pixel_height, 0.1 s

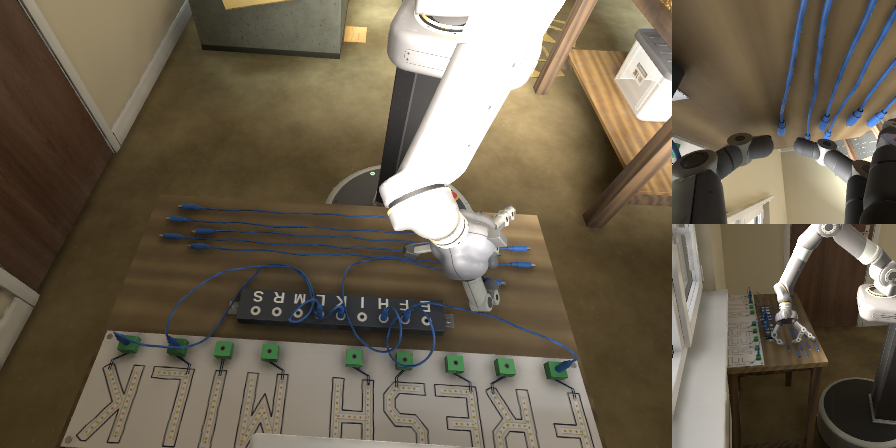R 293 618 326, 64 77 -1, 20 -15 97, 23, tips 0 -24 158, 30 122 159, 0 22 160, -30 123 159. Base. Camera 645, 1 82 58, 100 -2 0

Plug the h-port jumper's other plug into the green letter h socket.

R491276019500500500490t500505500i500502498m500495500r500502498 B500500500
